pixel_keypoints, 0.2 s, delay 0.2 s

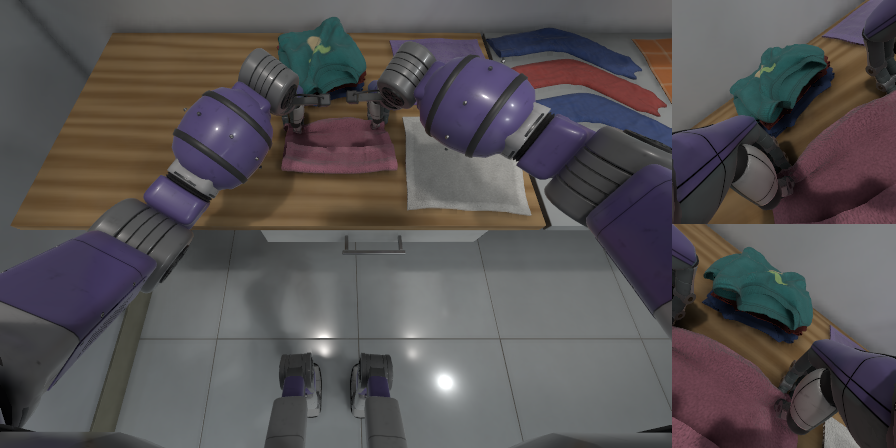R 89 -232 637, 0 44 90, -4 -90 44, 1, tips 16 44 120, 21 61 124, 4 59 123, -13 59 122. L -88 -221 633, 0 44 90, 3 90 -44, 2, tips 17 -43 120, 21 -61 125, 4 -61 124, -13 -59 121. Base. Head 0 66. Camera 1263, 0 -41 -91

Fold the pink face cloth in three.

R545282499537355501537350496t502517493i499483494m500493498r500497500 L453287498461362500461354496t501482492i499516494m500507498r500502500
